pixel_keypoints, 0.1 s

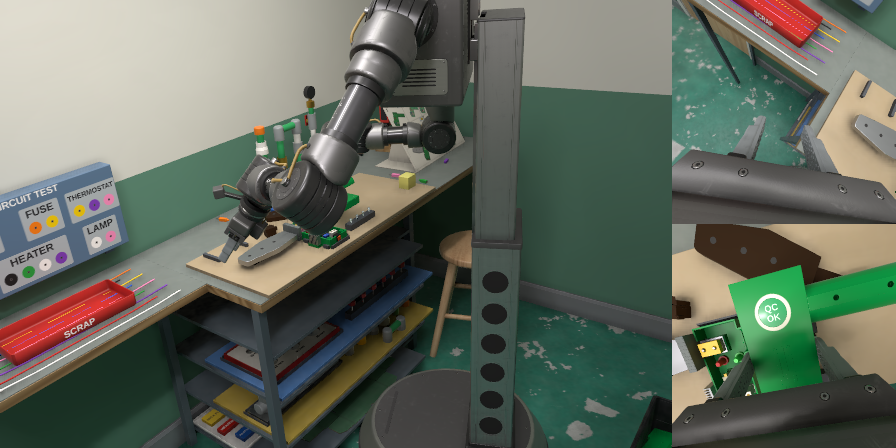R -20 -86 1890, -5 86 52, 62 -38 68, 79. L -248 62 1394, -49 72 49, 26 -42 87, 50. Base. Camera 797, -8 -91 -41

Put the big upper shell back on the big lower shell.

R486417473476476475494461472 L415482500 B500500500
